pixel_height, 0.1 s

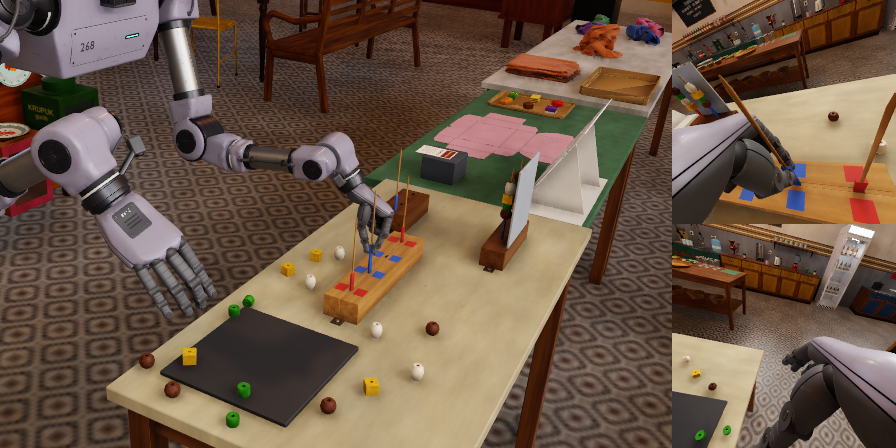R -188 524 906, 20 93 31, 75 6 -66, 96, tips 15 -12 123, 26 105 124, 5 106 125, -16 106 122, -40 102 103. L 121 746 1462, -6 97 -25, -100 -6 -3, 0, tips 15 -38 124, 21 -52 125, 5 -44 64, -12 -43 57, -28 -39 52. Base. Camera 857, 2 43 90, 100 -6 0

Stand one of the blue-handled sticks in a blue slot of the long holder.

R175276334 L371246112500500500501t503493498i499507497m500500500r500500500l500501501 B500500500
